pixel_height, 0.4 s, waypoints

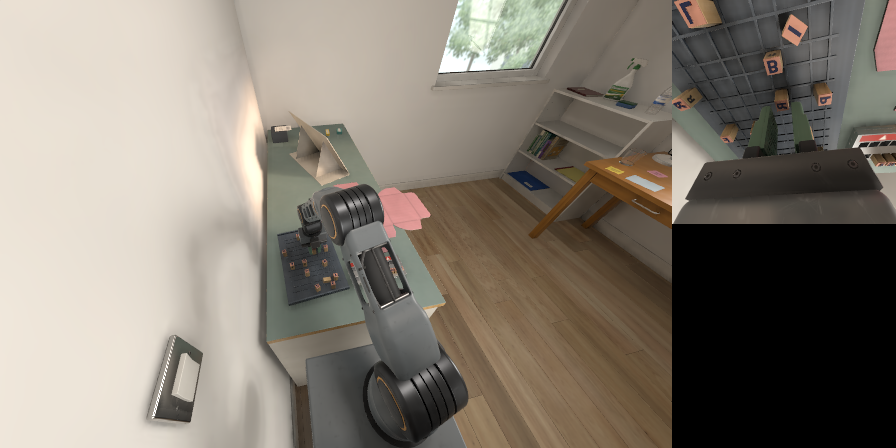R -85 691 542, 0 100 1, 96 0 29, 21. Base. Head -11 46. Camera 746, 0 72 70, 100 0 0

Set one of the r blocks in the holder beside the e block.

R313250037500500500488 B500500500 E500500
